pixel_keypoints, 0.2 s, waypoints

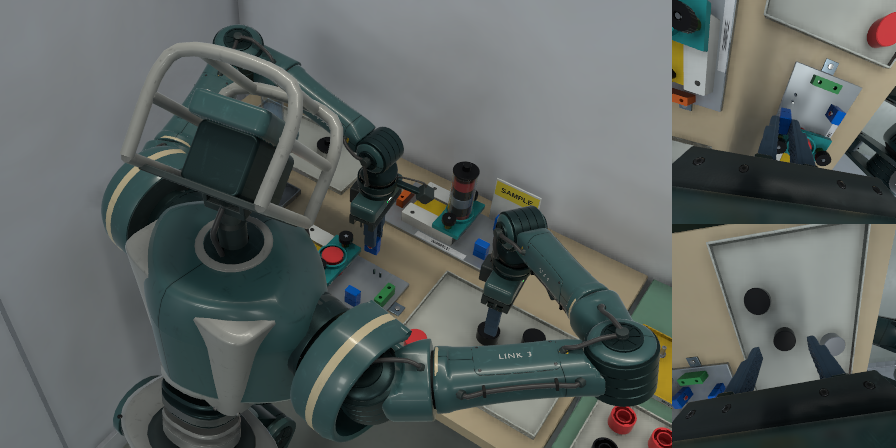R 278 152 1395, -2 70 72, -50 61 -61, 63. L 68 21 1497, -2 68 73, -49 63 -60, 15. Base. Camera 1192, 1 -69 -72

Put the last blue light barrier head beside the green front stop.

R673562500 L544466499536542500545528497 B500500500
